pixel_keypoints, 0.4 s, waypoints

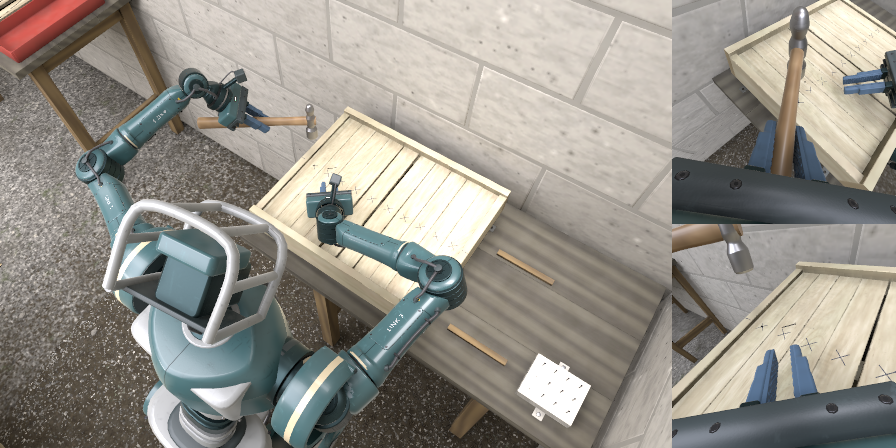R -18 -97 1363, -3 -51 86, 100 -7 -1, 16. L -185 -261 1364, 73 35 58, -2 87 -50, 21. Base. Camera 1287, -5 -51 -86

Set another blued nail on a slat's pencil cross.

R493476500 L388316500428353503429344495 B500504500
